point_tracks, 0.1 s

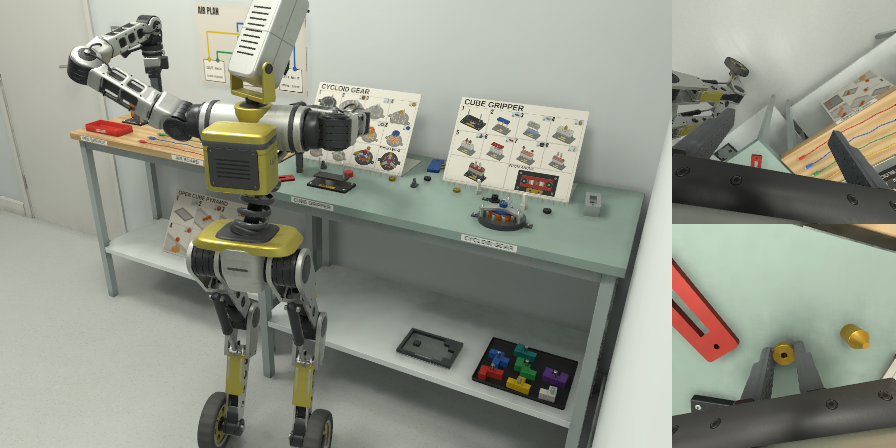R -131 -203 2193, 0 90 43, 6 -43 90, 24. L -577 -425 1960, 0 90 43, -18 -43 89, 110. Base. Camera 778, 0 -90 -43
0: (297.8, 134.9, 2.141)
1: (298.1, 169.0, 2.173)
2: (299.4, 164.7, 2.212)
10: (151.7, 53.8, 1.908)
11: (158.1, 87.2, 2.017)
12: (155.0, 96.6, 1.902)
base: (0.000, 0.000, 0.000)

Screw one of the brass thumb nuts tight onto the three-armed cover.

0: (297.8, 134.9, 2.141)
1: (298.4, 167.8, 2.184)
2: (299.0, 165.9, 2.202)
